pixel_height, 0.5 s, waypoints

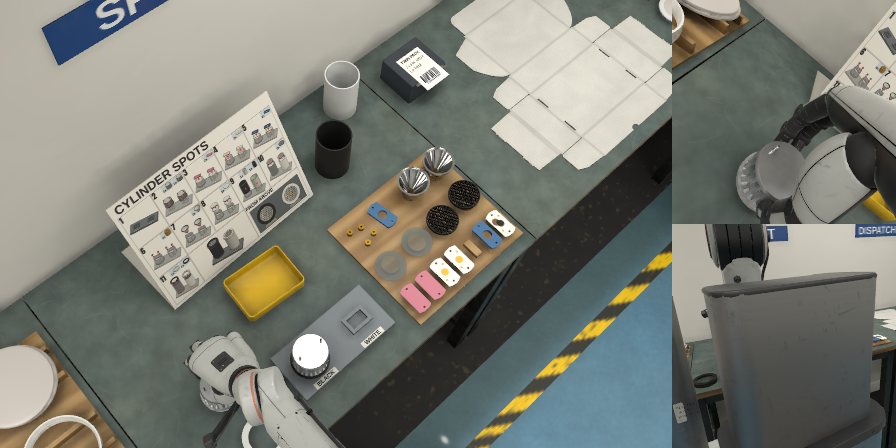R -173 1510 386, 0 100 0, -68 0 73, 69, tips 21 22 177, 34 111 178, 9 112 178, -14 58 82, -30 58 74. Base. Camera 1566, 4 89 45, 100 -4 0

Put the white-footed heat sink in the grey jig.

R225368134500496500485t502531494i499484498m500483496r499502497l500501498
